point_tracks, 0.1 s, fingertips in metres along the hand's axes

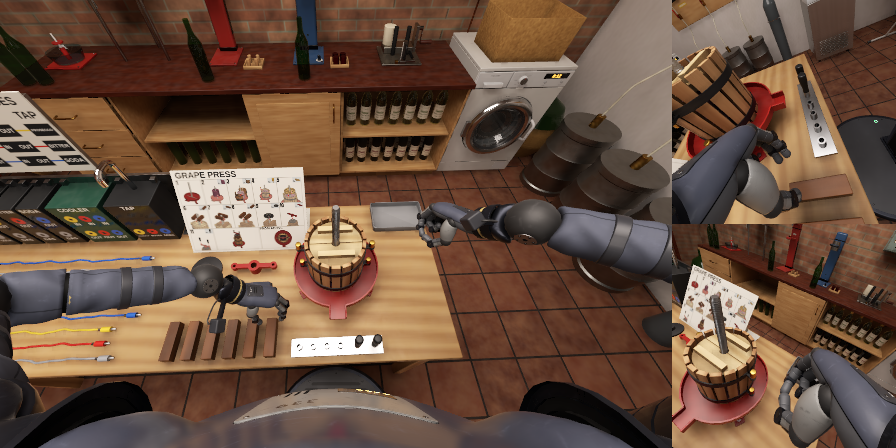R 198 32 596, -38 61 69, -26 -79 55, 0, tips 17 40 106, 19 51 107, 6 44 68, -10 41 61, -21 40 55. L -181 258 703, 0 75 66, -95 21 -23, 42, tips 15 -19 125, 23 -76 125, 6 -75 126, -10 -40 66, -21 -40 59. Base. Head 0 55. Camera 830, 0 -57 -82
0: (456.9, 202.7, 0.513)
1: (422.0, 240.5, 0.590)
2: (418.2, 233.4, 0.601)
3 thumb: (0.017, 0.040, 0.106)
4 index: (0.019, 0.051, 0.107)
5 middle: (0.006, 0.044, 0.068)
6 ring: (-0.010, 0.041, 0.061)
7 little: (-0.021, 0.040, 0.055)
10: (260.4, 292.0, 0.623)
11: (257.5, 320.3, 0.695)
12: (280.2, 313.6, 0.710)
13 thumb: (0.015, -0.019, 0.125)
14 index: (0.023, -0.076, 0.125)
15 middle: (0.006, -0.075, 0.126)
16 ring: (-0.010, -0.040, 0.066)
17 little: (-0.021, -0.040, 0.059)
base: (0.000, 0.000, 0.000)
head: (0.000, 0.961)

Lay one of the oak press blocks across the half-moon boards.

0: (456.9, 202.8, 0.513)
1: (422.1, 240.7, 0.590)
2: (418.2, 233.5, 0.601)
3 thumb: (0.017, 0.041, 0.105)
4 index: (0.019, 0.049, 0.107)
6 ring: (-0.010, 0.042, 0.061)
10: (263.3, 297.5, 0.647)
11: (257.9, 322.0, 0.723)
12: (280.2, 319.2, 0.732)
13 thumb: (0.015, -0.018, 0.125)
16 ring: (-0.010, -0.040, 0.065)
